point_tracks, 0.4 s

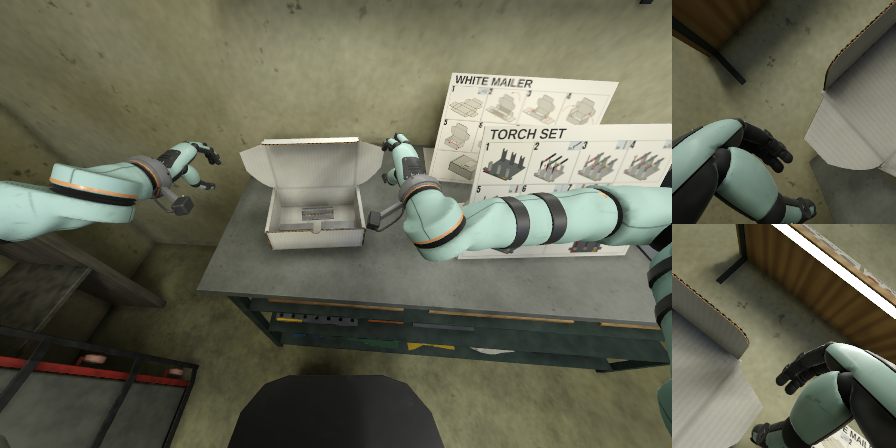R 104 -127 459, -16 -22 96, 3 -97 -22, 43, tips 13 12 105, 18 67 105, 3 67 105. L -257 -107 467, 14 14 98, -8 99 -13, 40, tips 13 -13 105, 18 -65 106, 3 -65 105. Base. Head 0 43. Camera 489, 0 -63 -78
0: (415.1, 158.0, 0.344)
1: (384.6, 176.9, 0.466)
2: (387.0, 145.2, 0.452)
3: (0.013, 0.012, 0.105)
4: (0.018, 0.067, 0.105)
5: (0.003, 0.067, 0.105)
10: (158.9, 143.5, 0.349)
11: (209.2, 185.5, 0.463)
12: (213.6, 158.1, 0.471)
13: (0.013, -0.013, 0.105)
14: (0.018, -0.065, 0.106)
15: (0.003, -0.065, 0.105)
base: (0.000, 0.000, 0.000)
head: (0.000, 0.750)

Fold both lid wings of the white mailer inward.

0: (428.4, 130.1, 0.408)
1: (396.1, 157.8, 0.528)
2: (399.5, 130.2, 0.521)
10: (183.1, 137.0, 0.396)
11: (227.4, 162.9, 0.517)
12: (222.1, 136.7, 0.511)
